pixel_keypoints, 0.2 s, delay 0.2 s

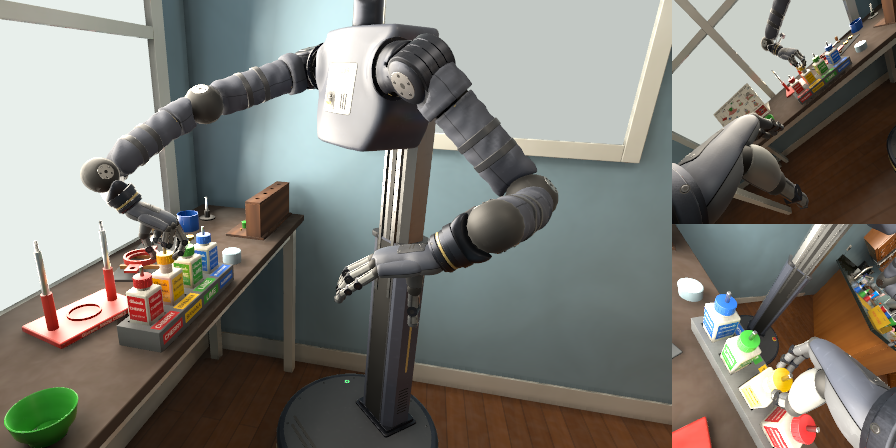R -402 69 1000, -4 94 35, 96 -6 26, 30, tips 15 25 124, 24 70 125, 6 71 125, -11 43 56, -22 42 51. L 68 130 684, -29 87 39, 91 38 -17, 96, tips 15 12 123, 21 -106 124, 4 -106 125, -13 -107 122, -28 -104 102. Base. Camera 1362, 4 -94 -33

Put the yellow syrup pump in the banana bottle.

R323477504322549510337549498t502522494i499490498m500488496r500500500l501499501 L567523500 B500500500
